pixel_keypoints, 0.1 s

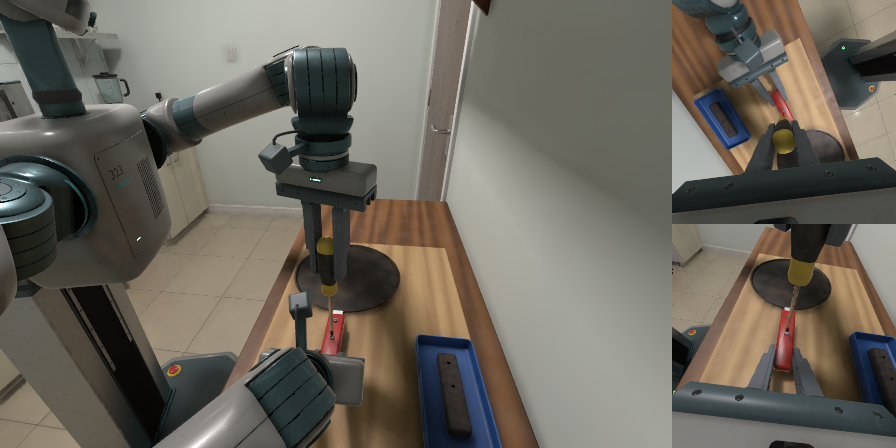R -13 228 526, 12 27 95, 99 5 -14, 30. L -11 66 480, 2 87 49, -90 -20 40, 29. Base. Camera 505, -2 -87 -49

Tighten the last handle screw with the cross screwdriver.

R478719500480698499503702502 L490455499486563478499561522 B500500500
